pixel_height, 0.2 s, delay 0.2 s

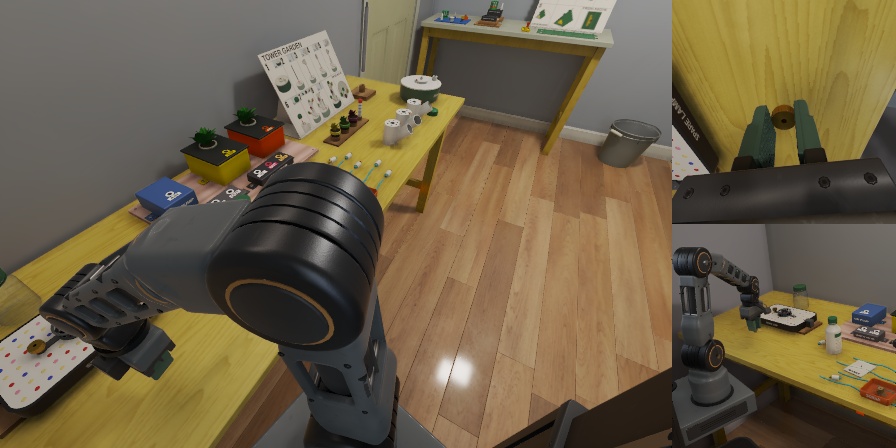R -305 517 208, -1 100 1, 92 1 -39, 22. Base. Camera 588, 0 69 72, 100 0 0

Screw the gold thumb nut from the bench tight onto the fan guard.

R125326090501437499496 B500500500
